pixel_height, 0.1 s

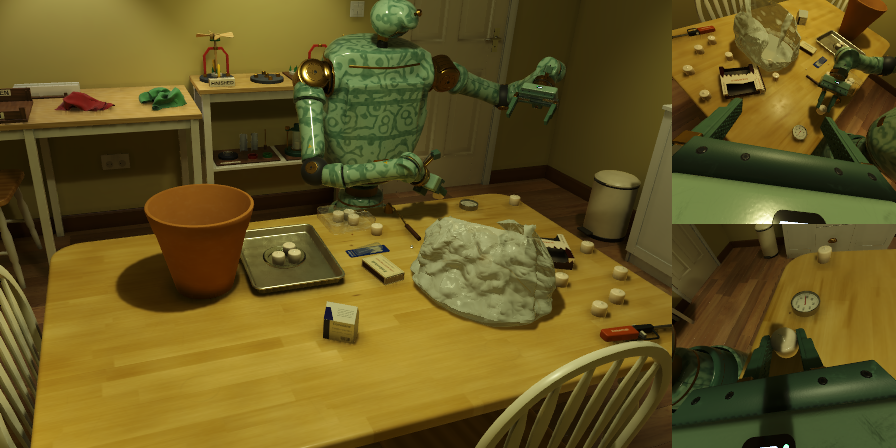R 364 733 1807, 59 57 57, 70 0 -72, 34. L 631 490 1859, -46 58 -67, -83 -1 56, 110. Base. Camera 810, 2 43 90, 100 -4 0

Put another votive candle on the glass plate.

R426189088500512500490 L526116320500500500500 B500500500
